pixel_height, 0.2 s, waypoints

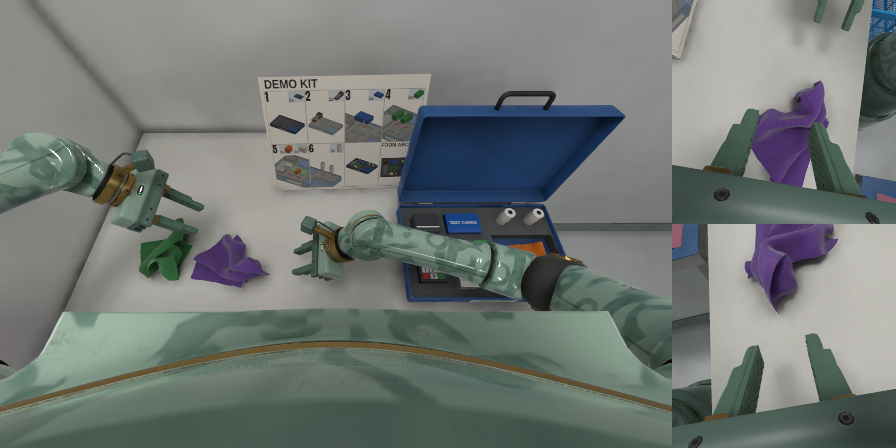R -85 583 199, -70 71 1, 1 0 100, 39. L -292 476 256, 57 82 1, 1 0 -100, 45. Base. Head 0 63. Camera 671, 0 89 45, 100 0 0

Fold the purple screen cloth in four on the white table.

R297261086 L192217195 B500500500
